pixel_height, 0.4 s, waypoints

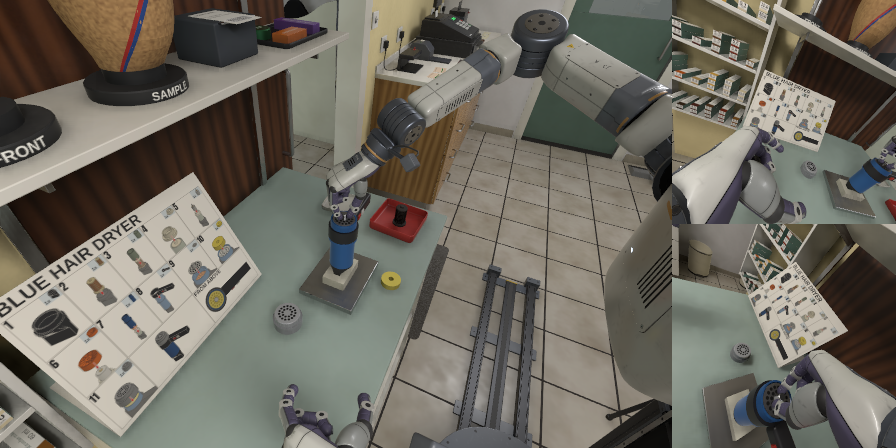R 33 474 601, -1 100 1, -97 -1 -24, 1, tips 15 35 124, 16 57 126, 6 44 65, -10 42 58, -22 41 53. L 3 456 200, 9 50 86, 99 0 -10, 52, tips 15 -1 124, 15 -92 125, 6 -43 75, -10 -40 66, -22 -39 59. Base. Camera 688, 2 64 77, 100 -3 0

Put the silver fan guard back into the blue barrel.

R343214211500500500503t500497500i500503500m500500500r500499501l501499500 L326397233500500500501t500500500m499500499r500499499l500500500 B500500500
